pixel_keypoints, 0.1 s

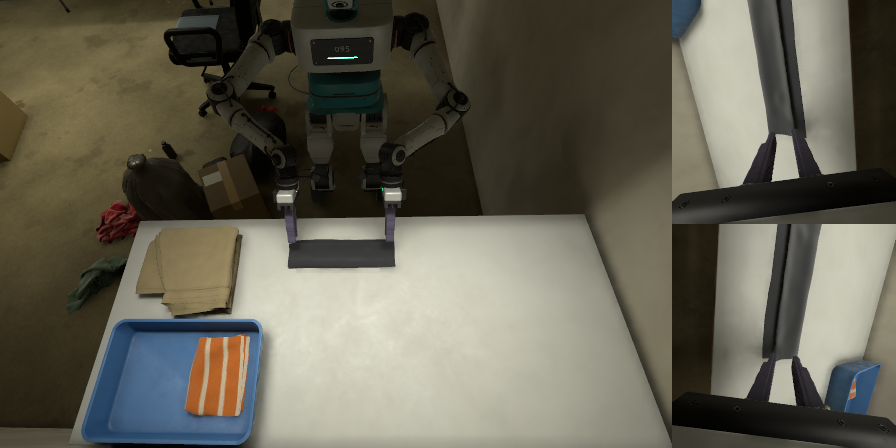R -139 39 1114, 3 90 43, -4 43 -90, 28. L 169 34 1098, 4 90 44, 4 -44 90, 29. Base. Camera 1869, -5 -48 -88

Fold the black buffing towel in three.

R454466515458512512455524503 L552463515551511508553521507
